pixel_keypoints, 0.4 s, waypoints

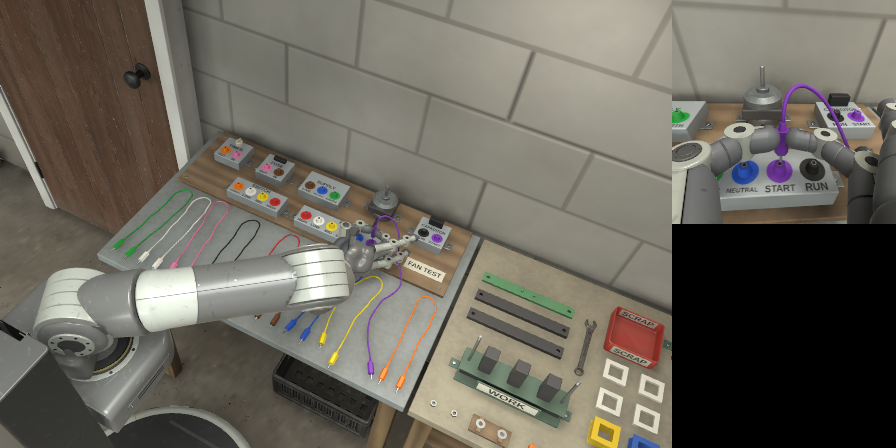R 103 16 1545, 51 -51 69, 85 44 -30, 5, tips 0 -16 158, 30 102 173, 0 12 160, -30 95 176. Base. Camera 1289, 6 -64 -77

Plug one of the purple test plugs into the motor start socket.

R516546504535507503541511504t500509495i500500500m500485491r500500500 B500500500
